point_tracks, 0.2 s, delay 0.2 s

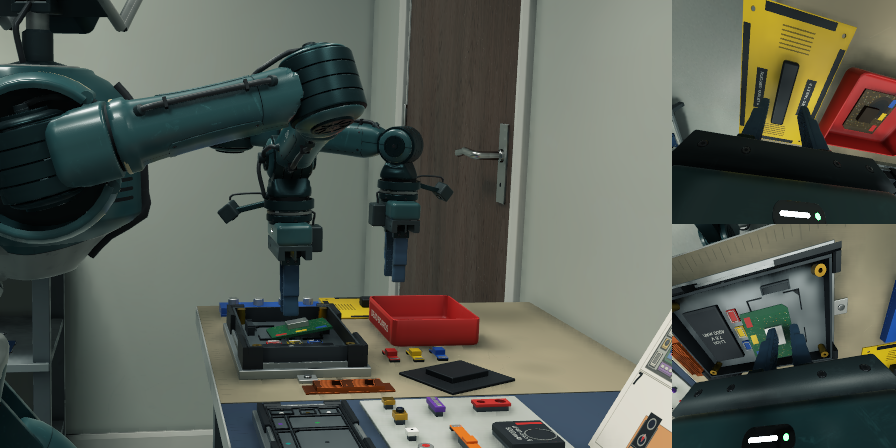R -66 115 1415, -1 99 13, -19 -13 97, 18. L 96 79 1654, -4 99 14, 20 15 -97, 41. Base. Camera 371, 3 -99 -14
0: (288.3, 219.9, 1.399)
1: (290.3, 307.2, 1.397)
2: (286.4, 301.5, 1.433)
10: (397.2, 198.4, 1.637)
11: (398.2, 274.4, 1.624)
12: (388.9, 267.3, 1.683)
base: (0.000, 0.000, 0.000)

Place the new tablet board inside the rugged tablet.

0: (280.8, 217.4, 1.386)
1: (296.3, 305.7, 1.373)
2: (289.8, 298.3, 1.430)
10: (397.0, 198.3, 1.637)
11: (398.1, 274.2, 1.624)
12: (388.8, 267.2, 1.683)
